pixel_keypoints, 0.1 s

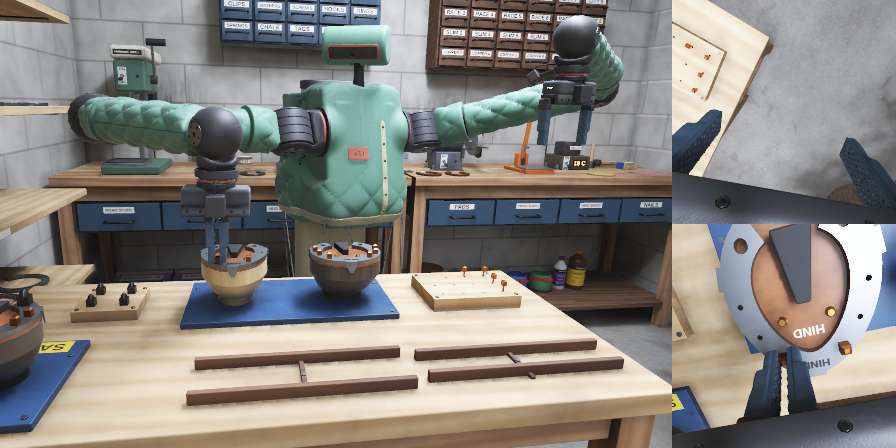R -207 54 836, -5 97 24, 99 0 17, 8. L 495 -185 1048, -2 97 24, 90 -8 42, 110. Base. Camera 1198, 2 -97 -24

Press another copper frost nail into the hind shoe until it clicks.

R380444499369546499393545501 L731288499 B500500500
